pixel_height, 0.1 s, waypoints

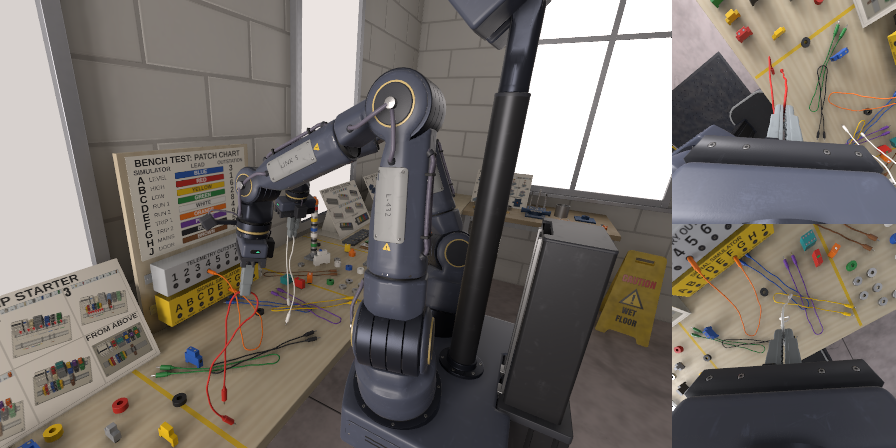R -122 352 950, -14 97 21, 84 0 54, 3. L -177 356 613, -15 99 -5, -36 -1 93, 3. Base. Camera 679, 1 32 95, 100 -4 0

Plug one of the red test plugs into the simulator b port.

R310240294501498501497 L267291290500504501498 B500500500
